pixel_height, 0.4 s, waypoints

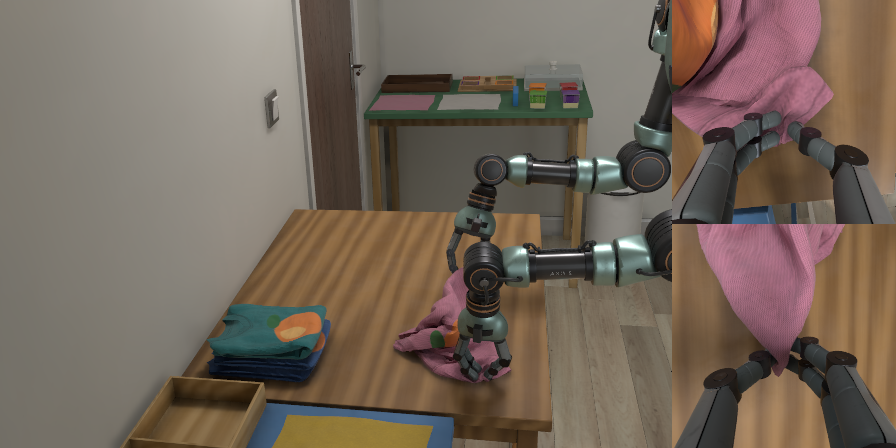R 225 791 1528, -31 92 -26, -95 -27 17, 0, tips 0 -11 147, 12 7 148, -12 5 148. L 218 842 1221, 2 99 13, 91 4 -41, 6, tips 0 12 145, 12 -11 147, -12 -12 146. Base. Camera 861, -3 39 92, 100 7 0

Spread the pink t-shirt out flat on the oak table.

R461271070500500500499t500527485i500480489m500479489 L479370016500500500494t500492500i500507500m500506501 B500500500
